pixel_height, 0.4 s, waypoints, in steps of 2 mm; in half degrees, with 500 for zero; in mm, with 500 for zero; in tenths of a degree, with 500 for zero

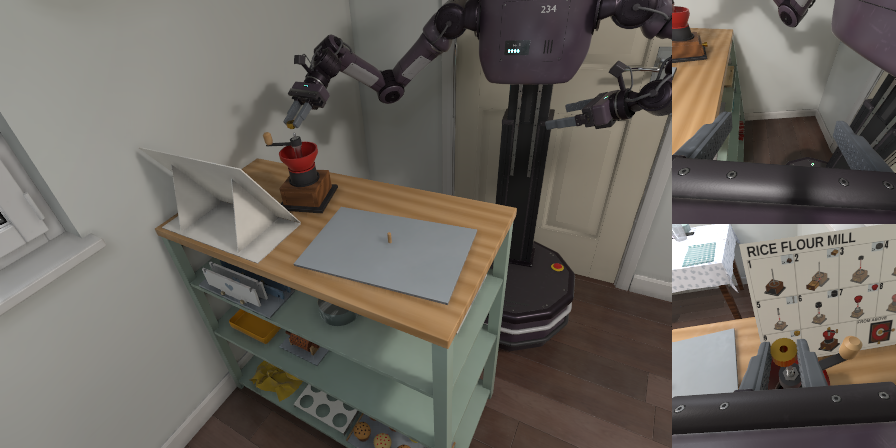R -190 431 1123, -55 51 -66, -77 -1 63, 27. L 514 486 1034, -66 36 66, 71 0 70, 110. Base. Camera 1574, -9 58 81, 99 15 0

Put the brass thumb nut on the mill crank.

R293124566501501499473 L560115544500499500500 B500500500
